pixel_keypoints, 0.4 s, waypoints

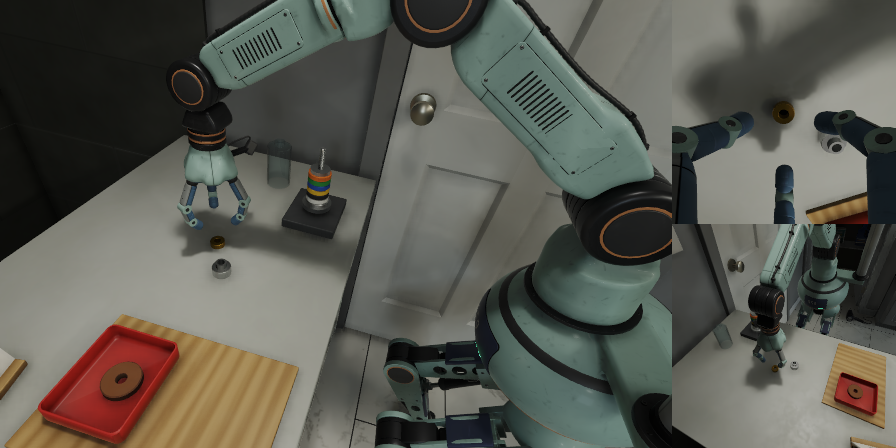R -232 -19 690, -12 78 62, 35 62 -71, 60, tips 0 -38 146, 33 19 147, -33 19 147. Base. Camera 521, 13 -77 -62

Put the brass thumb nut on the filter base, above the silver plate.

R375424530377483527384523525t500500500i500500500m499501500 B500500500
